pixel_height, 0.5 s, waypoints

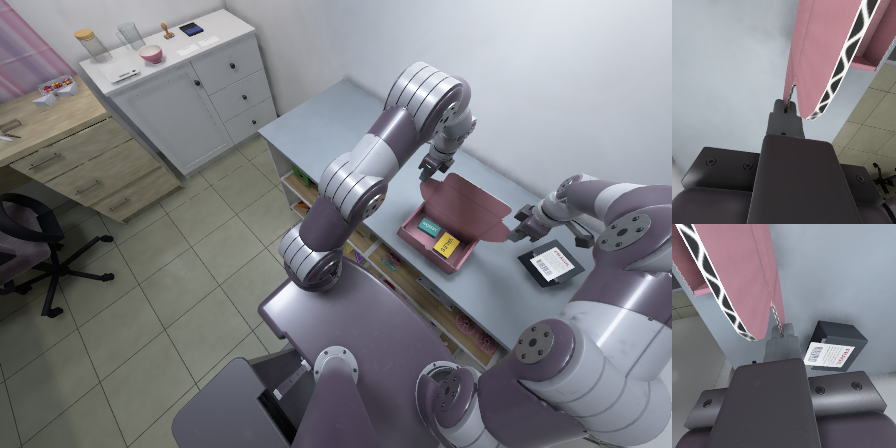R 523 604 262, 8 100 0, 70 -6 71, 2. L 299 605 480, 1 100 8, -70 7 -71, 2. Base. Camera 787, 0 89 45, 100 0 0

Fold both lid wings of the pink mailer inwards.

R511237181501520501499 L423178180499480499498 B500500500
